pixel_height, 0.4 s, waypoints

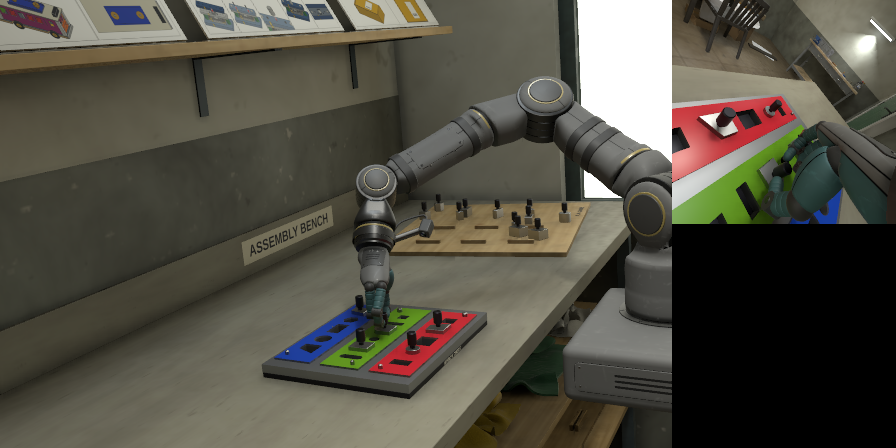R 29 398 1118, 1 100 -5, -24 -5 -97, 13, tips 14 21 90, 14 58 92, 5 36 60. Base. Camera 433, -2 21 98, 99 10 0

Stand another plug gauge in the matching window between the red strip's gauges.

R390293071500510500499t500500500i500500500m499500502 B500500500
